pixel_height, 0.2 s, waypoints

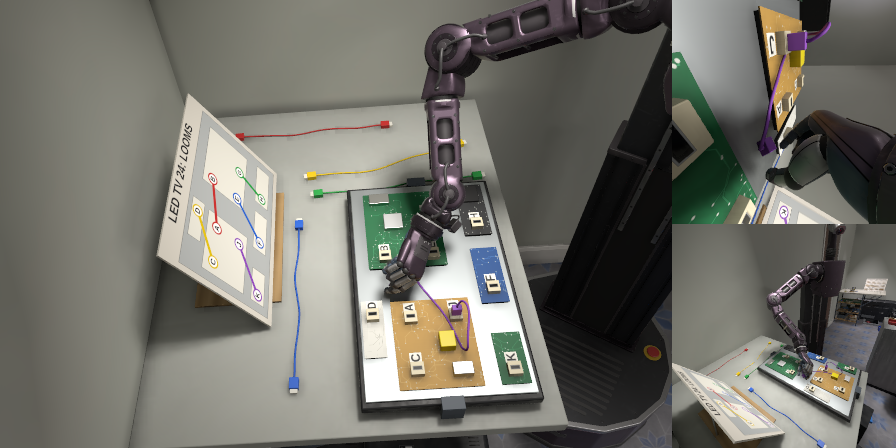R 43 972 637, -72 70 -2, 3 0 -100, 19, tips 13 18 105, 13 61 106, 5 37 62, -8 34 56, -18 33 50. Base. Camera 1040, -5 78 63, 100 6 0

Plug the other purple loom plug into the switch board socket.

R386274084500507487501t500500500i500500500m500500500r500500500l500500500 B500500500
